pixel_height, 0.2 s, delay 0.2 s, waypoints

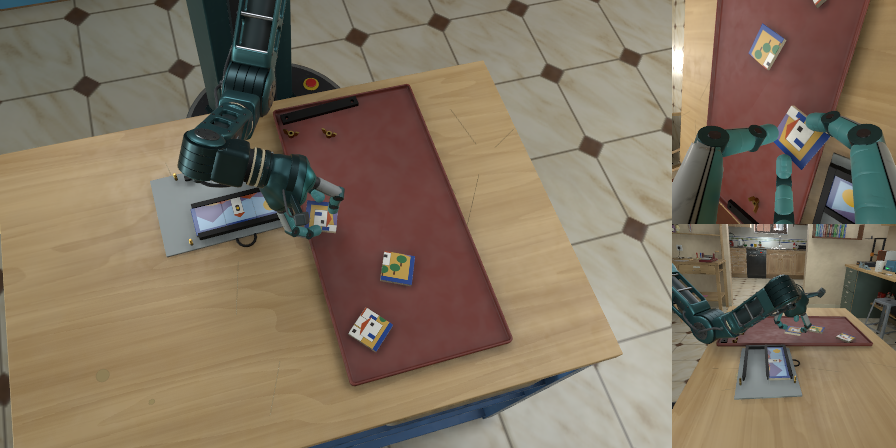R 31 950 477, 57 82 -4, -82 57 8, 41, tips 0 -16 146, 31 18 153, -31 18 153. Base. Camera 1028, 5 90 43, 100 -5 0

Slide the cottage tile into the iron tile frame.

R259203097504535501485t500500500i475486489m524486489 B500500500
